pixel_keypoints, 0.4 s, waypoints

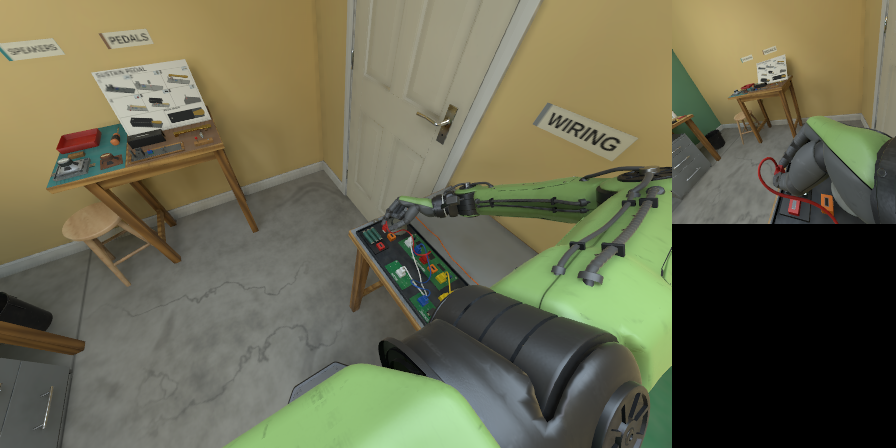R 158 3 675, -65 70 28, -49 -68 55, 3, tips 15 35 125, 15 60 126, 6 45 62, -10 44 56. Base. Head -29 52. Camera 657, 0 -62 -78

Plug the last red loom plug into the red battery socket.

R579463520551508522549503515t501513496i502486495m500500500r500500500 B500500500
